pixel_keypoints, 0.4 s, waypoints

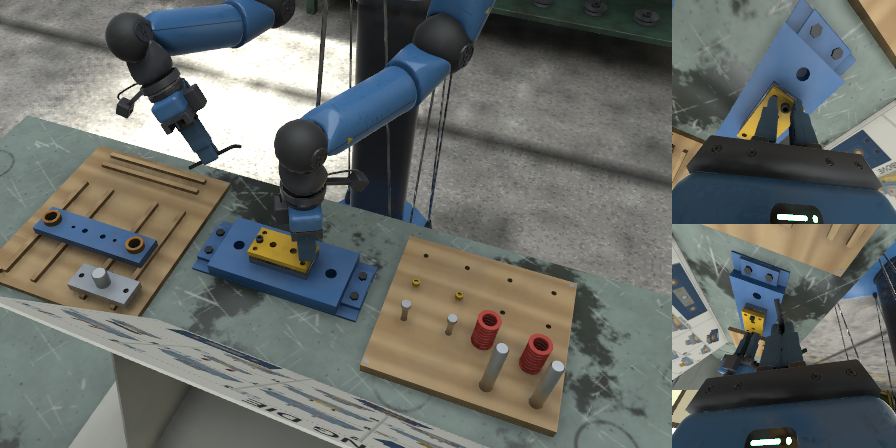R -222 -122 1042, 44 76 47, -3 -52 86, 5. L -50 39 1002, 0 66 75, 12 75 -66, 21. Base. Camera 842, 1 -66 -75

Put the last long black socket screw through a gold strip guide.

R333306500372398502374391498 L467460499480541506460526493 B500500500
